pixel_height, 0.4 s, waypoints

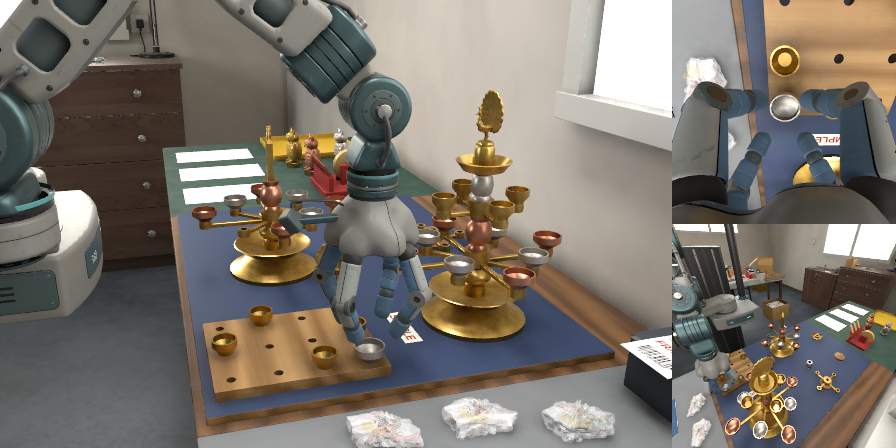R 41 374 720, 0 100 0, 50 0 87, 52, tips 0 -36 158, 36 0 158, 0 35 158, -36 0 158. Base. Camera 460, 0 33 94, 100 0 0

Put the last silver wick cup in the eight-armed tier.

R368343048500500500469t500510500i488500500m500488500r511500500 B500500500
